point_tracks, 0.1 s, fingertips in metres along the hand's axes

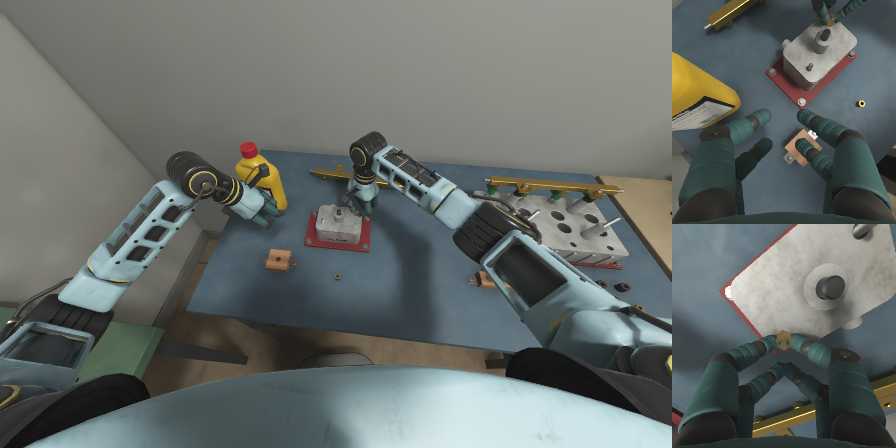R 76 -50 708, 0 56 83, -76 -54 37, 7, tips 17 -12 129, 19 12 130, -19 5 130, -19 -4 130. L -167 -31 590, 36 24 90, 63 64 -43, 26, tips 19 21 131, 19 -21 131, -19 -21 131, -19 21 131. Base. Head -3 56. Camera 648, 0 -56 -83
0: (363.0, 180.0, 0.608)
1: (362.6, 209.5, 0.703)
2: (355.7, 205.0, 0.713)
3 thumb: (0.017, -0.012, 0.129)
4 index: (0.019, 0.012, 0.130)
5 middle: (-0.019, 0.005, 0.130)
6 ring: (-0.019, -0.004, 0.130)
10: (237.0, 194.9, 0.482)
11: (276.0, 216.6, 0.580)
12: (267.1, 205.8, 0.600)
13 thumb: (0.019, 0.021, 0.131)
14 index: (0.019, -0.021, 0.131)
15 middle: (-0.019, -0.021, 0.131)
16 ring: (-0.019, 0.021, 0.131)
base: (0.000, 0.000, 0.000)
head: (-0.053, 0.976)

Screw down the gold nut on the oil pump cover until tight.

0: (363.5, 180.1, 0.608)
1: (361.9, 209.2, 0.703)
2: (357.2, 205.6, 0.711)
3 thumb: (0.019, 0.016, 0.111)
4 index: (0.019, -0.029, 0.096)
5 middle: (-0.019, -0.034, 0.094)
6 ring: (-0.019, 0.035, 0.093)
10: (237.0, 194.9, 0.482)
11: (276.0, 216.6, 0.581)
12: (267.1, 205.8, 0.600)
13 thumb: (0.019, 0.021, 0.130)
